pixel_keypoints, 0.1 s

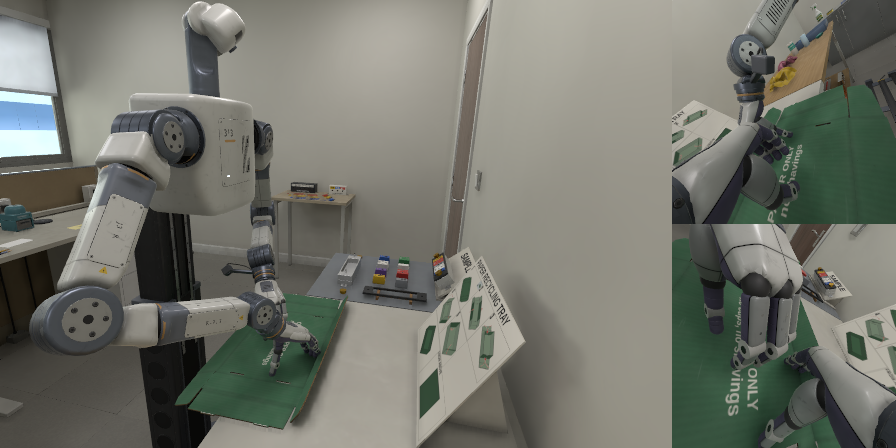R -115 352 888, 0 96 28, 69 -20 69, 96, tips 15 -12 123, 21 105 124, 4 107 125, -12 106 121, -28 104 103. L -192 296 943, 7 100 2, -34 0 94, 40, tips 15 -19 124, 21 -74 125, 4 -74 126, -12 -75 122, -27 -77 109. Base. Camera 588, 3 -97 -26

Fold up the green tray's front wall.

R453647505433725500469695502t504497499i500500500m501498502r500500500l500501499 L427593504429654500432662508t500500500r500500500l500500499 B500500500
